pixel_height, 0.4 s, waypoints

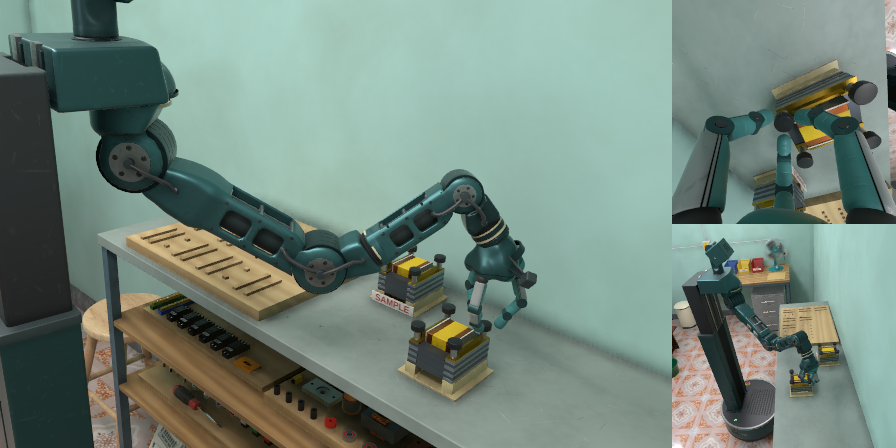R 292 555 998, 0 100 0, -99 0 14, 30, tips 0 -24 152, 20 12 152, -20 12 152. Base. Camera 665, 2 36 93, 100 -5 0

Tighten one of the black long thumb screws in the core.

R484319108500500500494t500505500i496498500m504498500 B500500500
